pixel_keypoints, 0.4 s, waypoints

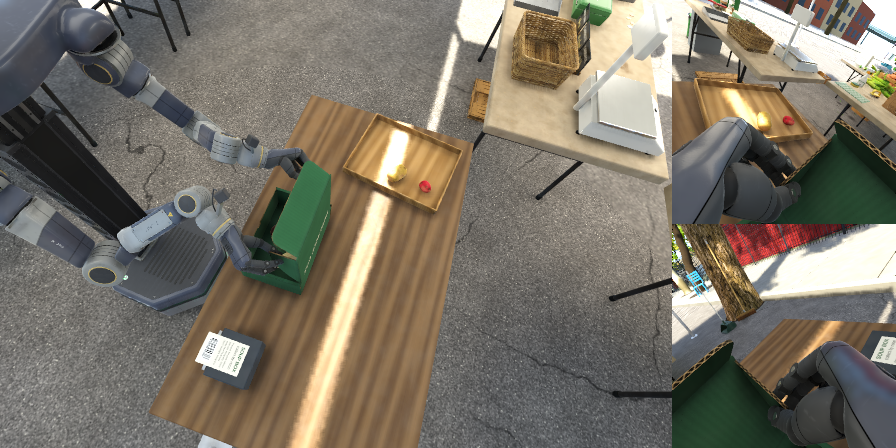R -146 84 841, 84 20 51, 5 89 -44, 1, tips 17 40 124, 21 58 126, 3 55 126, -12 51 121, -28 50 109. L -71 -121 945, 64 73 23, -64 67 -38, 1, tips 17 -39 124, 21 -57 127, 4 -55 126, -12 -52 121, -27 -49 109. Base. Camera 1015, 7 -44 -90

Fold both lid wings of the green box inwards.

R385536539432541530432548535t498511496i499488496m501494498r500499500l500500500 L436391529462442522465438519t497489497i499516495m500504498r500500500l500500500 B500500500
